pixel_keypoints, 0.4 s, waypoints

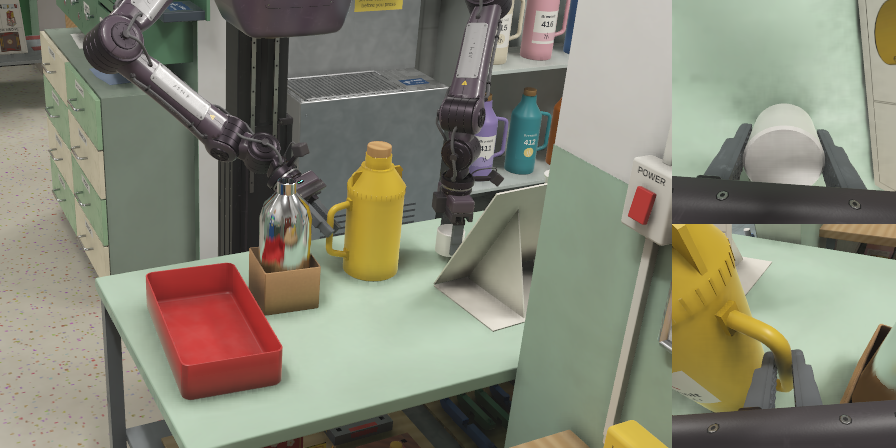R -11 8 1869, 67 73 -17, -56 34 -76, 13. L 242 39 2007, -6 90 43, 19 44 -88, 58. Base. Camera 924, 5 -90 -43

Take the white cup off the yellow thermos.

R454440500496502497491507503 L617458504618550499605520508 B500500500
